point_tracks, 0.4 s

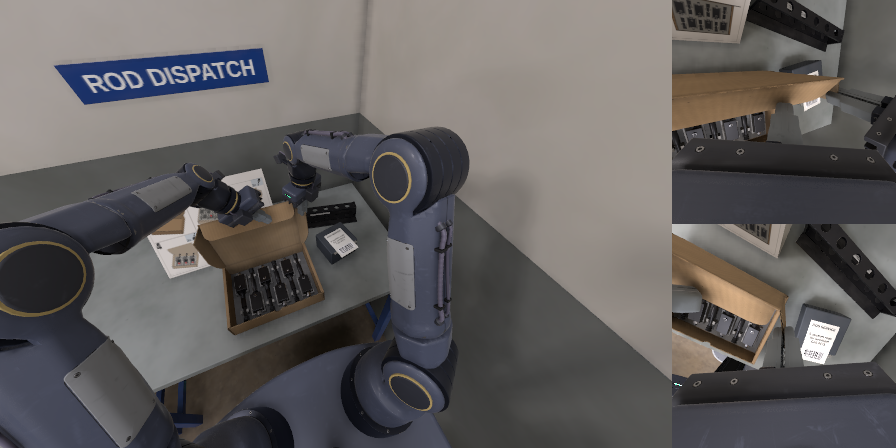R -103 -42 689, -12 60 79, 57 -61 55, 2. L -201 -15 651, 44 29 85, 82 -52 -24, 0. Base. Head -23 48. Camera 1588, 0 -67 -75
0: (301.5, 179.9, 0.594)
1: (299.1, 211.3, 0.683)
2: (303.7, 207.2, 0.695)
10: (231.4, 202.6, 0.549)
11: (268.3, 216.1, 0.649)
12: (263.2, 219.7, 0.653)
base: (0.000, 0.000, 0.000)
head: (-0.405, 0.841)

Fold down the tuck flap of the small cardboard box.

0: (301.4, 180.1, 0.595)
1: (296.6, 213.5, 0.678)
2: (306.0, 205.3, 0.702)
10: (220.5, 186.8, 0.508)
11: (266.8, 200.2, 0.604)
12: (250.4, 212.5, 0.617)
